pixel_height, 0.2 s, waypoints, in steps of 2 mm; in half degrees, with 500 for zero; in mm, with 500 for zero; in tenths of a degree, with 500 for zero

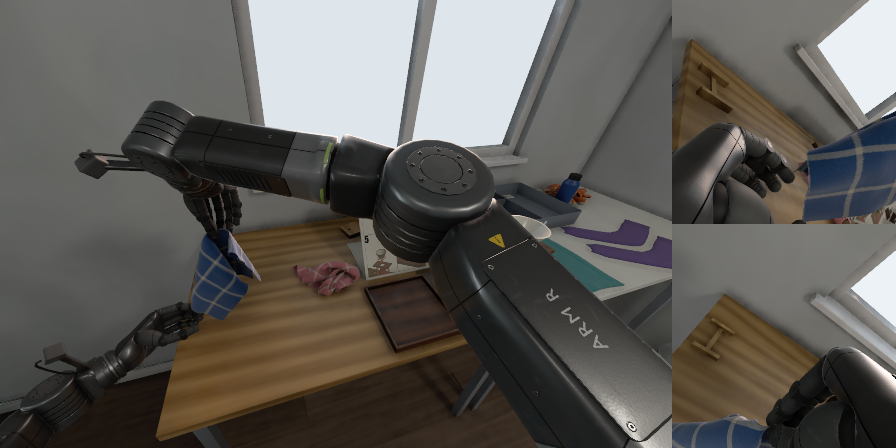R -234 282 402, 1 100 0, -21 0 98, 0, tips 14 40 124, 21 51 126, 5 50 125, -12 47 122, -28 49 110. L -310 491 347, 96 4 29, 29 -1 -96, 34, tips 15 -23 124, 21 -71 126, 4 -72 125, -12 -72 122, -27 -74 109. Base. Camera 1353, 1 55 83, 100 -1 0

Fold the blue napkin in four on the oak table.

R214228536t504529486i499482492m501492496r500500500l500500500 L213315431500501500501t500500500i500500500m500500500r500500500l500500500 B500500500
